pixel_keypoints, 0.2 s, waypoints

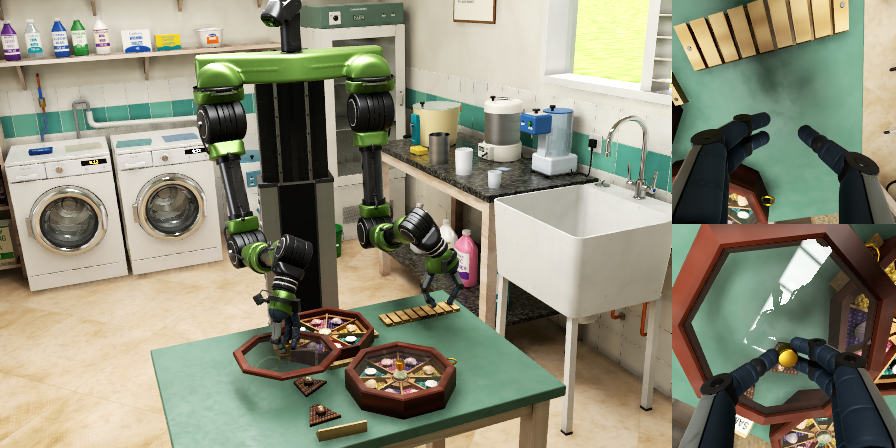R -124 302 1676, 4 94 32, 42 -31 85, 11, tips 0 -13 144, 12 15 146, -12 14 146. L 292 211 1873, 4 94 33, 100 -5 2, 30, tips 0 24 145, 12 -23 146, -12 -23 146. Base. Camera 1747, -4 -94 -33

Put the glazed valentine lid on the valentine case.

R460599533460664536464660530t500517491i500483493m500484494 L604552501613611500594613500t500500500i500500500m500500500 B500500500
